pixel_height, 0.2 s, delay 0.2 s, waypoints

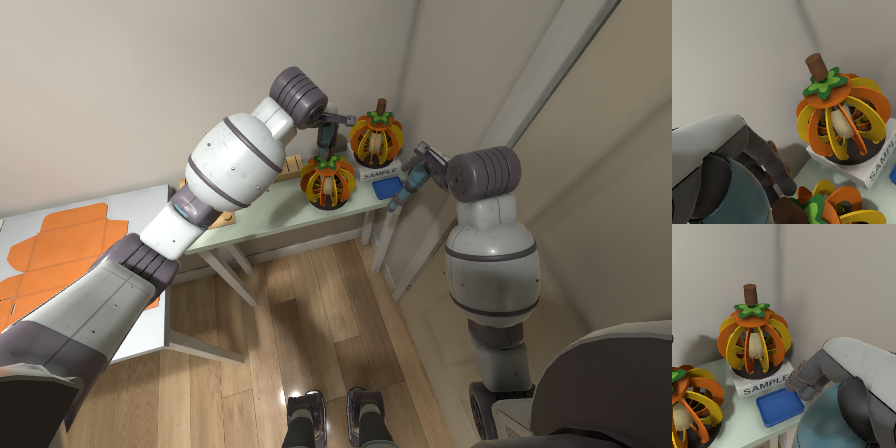R 164 547 435, -47 88 9, 41 12 91, 119, tips 21 -14 152, 30 130 154, 6 130 155. L -26 549 572, 1 100 -1, -17 -1 -99, 31, tips 22 -32 153, 34 -84 155, 9 -84 154. Base. Camera 759, 0 86 51, 100 0 0

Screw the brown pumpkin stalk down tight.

R401185212 L326146209500439502489t500494500i500506500m500504500 B500500500
